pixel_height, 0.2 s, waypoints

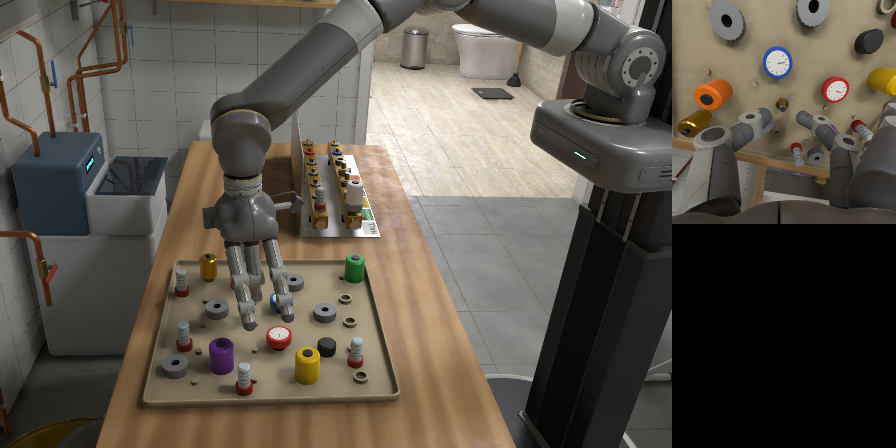R -116 600 883, 3 100 -4, 39 -5 -92, 33, tips 0 -29 176, 30 124 157, 0 27 178, -30 125 157. Base. Camera 677, 3 47 88, 100 -6 0

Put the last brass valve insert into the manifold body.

R244289069499499501501t500500500i500500500m500500500r500501500 B500500500
